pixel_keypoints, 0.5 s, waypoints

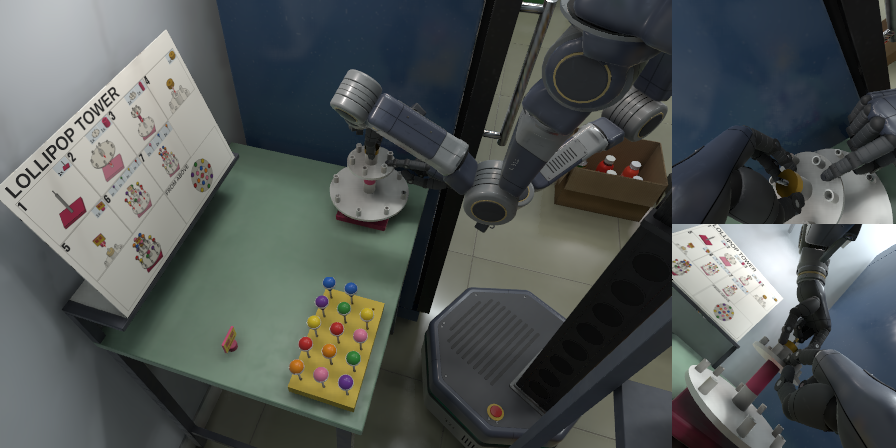R 158 -106 1056, -74 6 67, -57 -59 -58, 0, tips 33 78 95, 29 110 121, 6 40 64, -10 37 59, -22 38 55. L 75 -164 995, 1 63 78, -22 76 -61, 20, tips 20 -27 124, 26 -63 126, 4 -61 124, -10 -42 56, -22 -41 51. Base. Camera 1652, -1 -63 -78

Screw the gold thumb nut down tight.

R615421507570437509566429509t500500500i498476506m500500500r500500500l500500500 L536315499532390504535378495t490472489i495519492m501512494r499499499l500499500
